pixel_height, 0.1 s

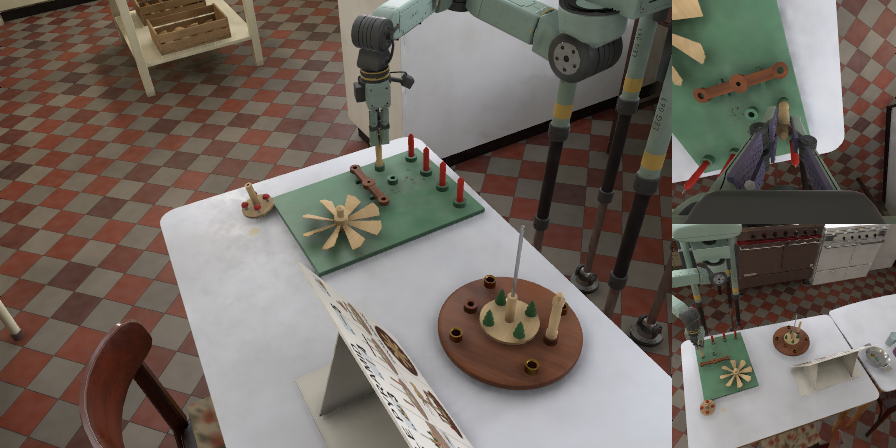R 30 738 1194, 0 100 0, -14 0 99, 15. Base. Camera 846, -6 64 77, 100 9 0

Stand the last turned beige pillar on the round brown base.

R377129123500500500493
